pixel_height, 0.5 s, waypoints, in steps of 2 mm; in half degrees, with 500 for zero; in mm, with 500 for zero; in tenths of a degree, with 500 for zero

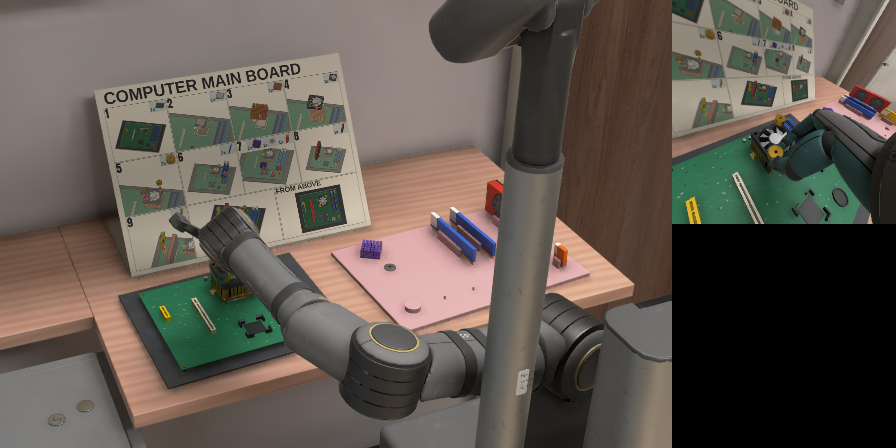R -149 890 1305, -40 87 29, 59 -1 81, 5, tips 11 27 104, 13 50 106, 6 38 53. Base. Camera 1831, 1 52 85, 100 -1 0

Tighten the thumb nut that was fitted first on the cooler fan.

R226272471500500500505t499496500i499504501m500500501 B500500500
